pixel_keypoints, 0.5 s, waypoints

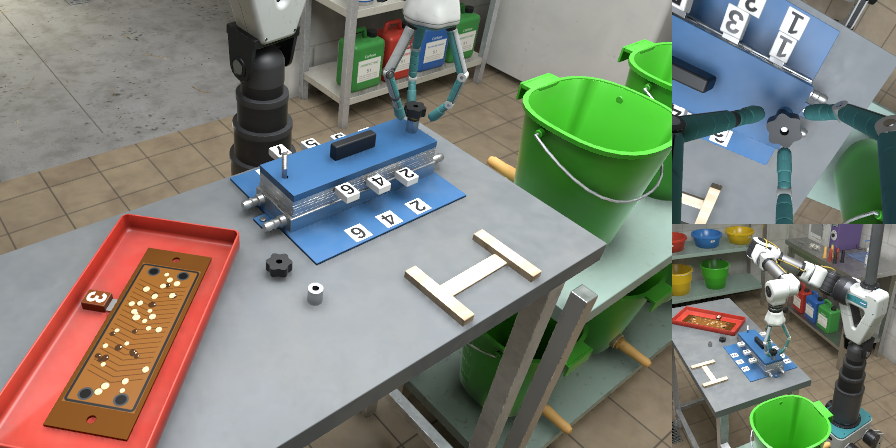R 127 -185 991, -7 77 64, 83 -31 46, 45, tips 0 -28 199, 25 14 200, -25 15 199. Base. Camera 587, 7 -77 -63

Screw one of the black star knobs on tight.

R590220500586341493571315506t500500500i499500500m500500501 B500500500
